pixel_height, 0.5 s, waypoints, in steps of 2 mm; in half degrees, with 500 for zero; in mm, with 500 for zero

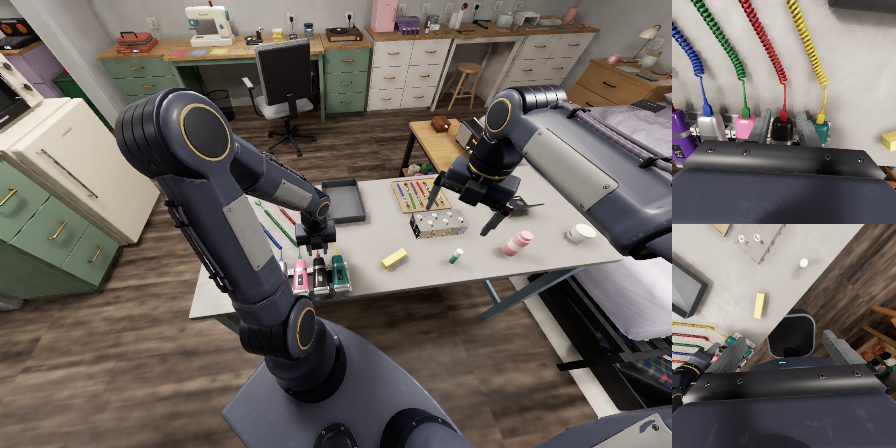R 261 382 319, 0 100 0, 80 0 -60, 110. L -58 626 380, -1 100 -1, 99 1 13, 36. Camera 1478, 0 79 61, 100 0 0

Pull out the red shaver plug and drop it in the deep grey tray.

R456215548 L317255409500500500500
